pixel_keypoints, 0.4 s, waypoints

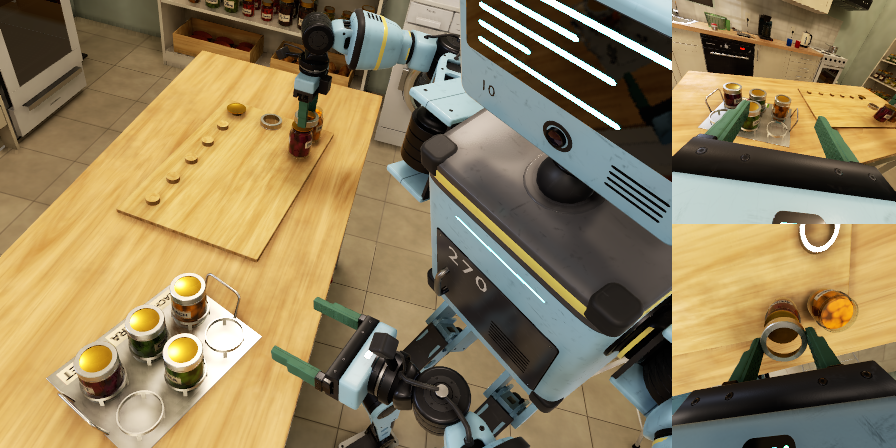R -72 -268 1192, -15 70 69, 29 -64 71, 59. L -48 149 679, -85 -34 40, 52 -54 66, 92. Base. Camera 786, 16 -70 -70

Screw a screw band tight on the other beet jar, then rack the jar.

R472275508462352510471332504 L539714500487617500442697501 B500500500
